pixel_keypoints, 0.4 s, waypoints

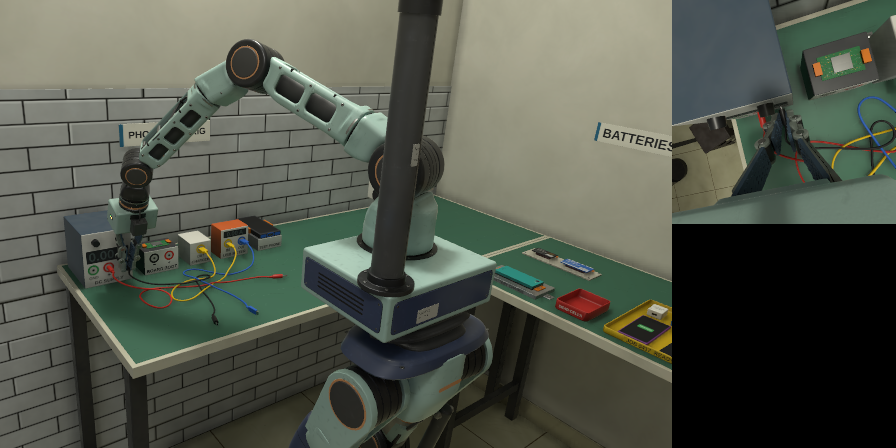R -512 93 1363, -29 77 57, 77 -16 61, 10. Base. Camera 657, 8 -94 -34

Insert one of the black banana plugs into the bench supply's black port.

R295496507286552509295549506 B500500500
